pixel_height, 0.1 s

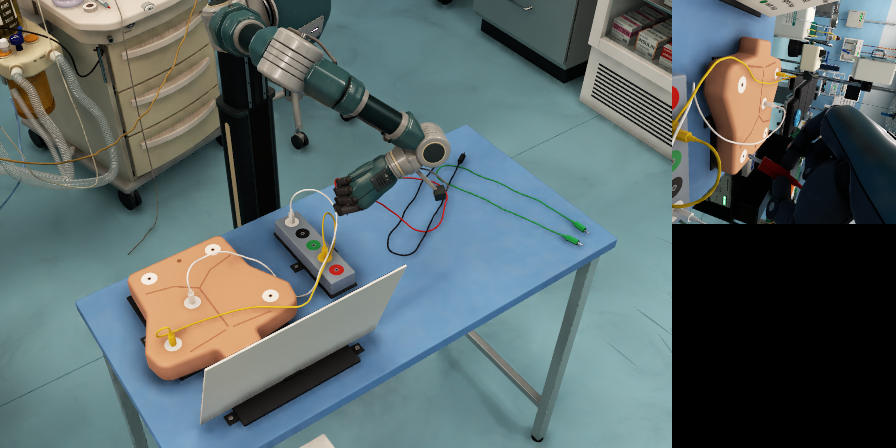R -6 1137 1257, -71 58 39, -48 1 -88, 1, tips 18 36 106, 19 57 107, 7 45 63, -10 43 56, -22 42 51. Base. Camera 1340, -1 69 72, 100 1 0

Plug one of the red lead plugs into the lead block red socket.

R334212187503474512499t503523486i505479484m500500500r500500500l500500500 B500500500
